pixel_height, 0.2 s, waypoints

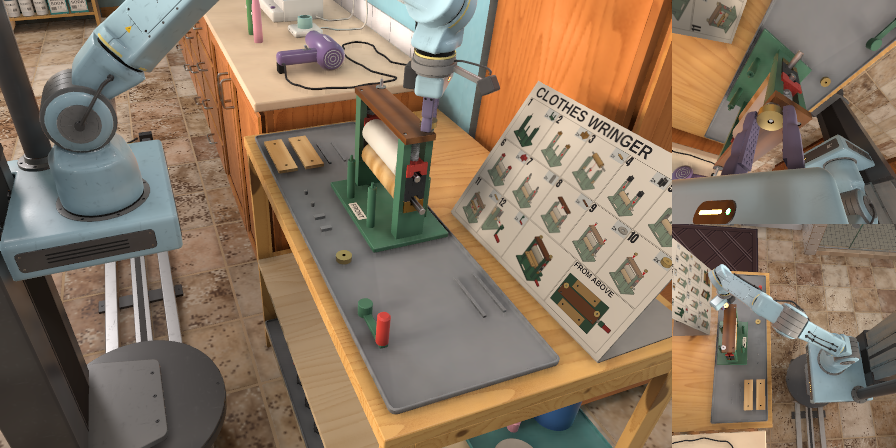R 153 393 834, 0 100 0, -35 0 -94, 27. Base. Camera 644, 0 58 81, 100 -1 0

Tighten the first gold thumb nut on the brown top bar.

R423121251500540500490 B500501500
